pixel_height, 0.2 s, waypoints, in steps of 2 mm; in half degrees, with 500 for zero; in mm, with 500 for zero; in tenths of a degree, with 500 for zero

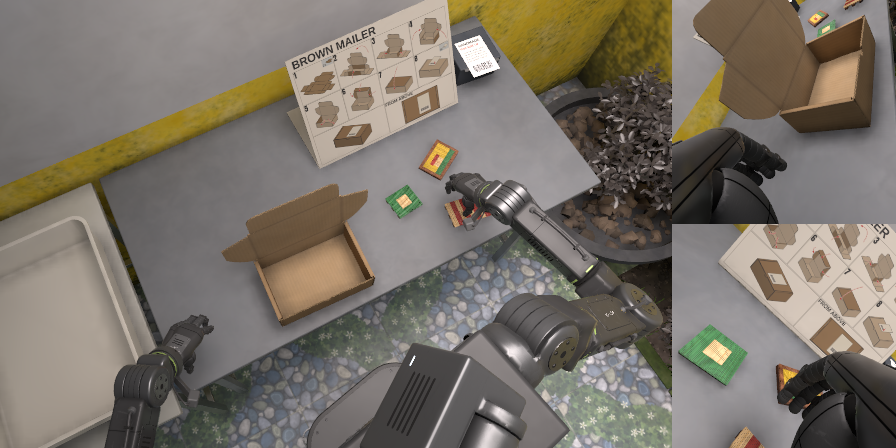R 282 1179 506, -1 100 -1, -46 0 89, 53, tips 13 6 105, 18 72 105, 3 72 105, -11 73 102, -23 74 92. L -278 1117 160, 0 100 0, -33 0 -94, 79, tips 13 7 104, 17 -83 106, 3 -86 106, -10 -86 102, -23 -82 89. Base. Camera 2050, 0 93 36, 100 0 0

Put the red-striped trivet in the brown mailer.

R466202422498509505526t500485499i500513500m500515500r500512500l500511496 L198347467500500500501t499499500i500498500m500500500r500500500l499497498 B500500500
